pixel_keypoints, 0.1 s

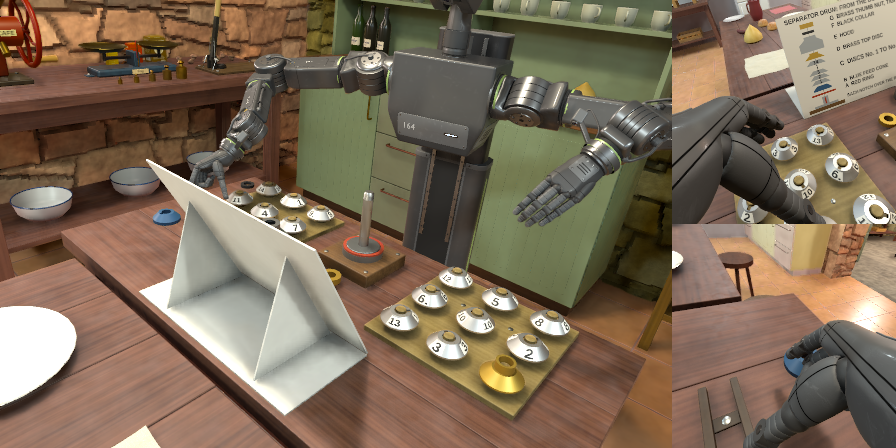R -316 -72 1222, -2 99 -13, -100 -3 -7, 56, tips 13 -7 104, 13 86 105, 6 37 62, -8 33 56, -18 33 50. L 342 -34 873, -43 60 67, 67 -29 68, 81, tips 13 10 103, 18 -89 104, 3 -90 105, -11 -90 102, -24 -88 86. Base. Camera 1346, 8 -89 -45

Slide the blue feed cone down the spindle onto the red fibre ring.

R366387512373459507342453520i500500500m500500500r500501499l499500500 L746400500
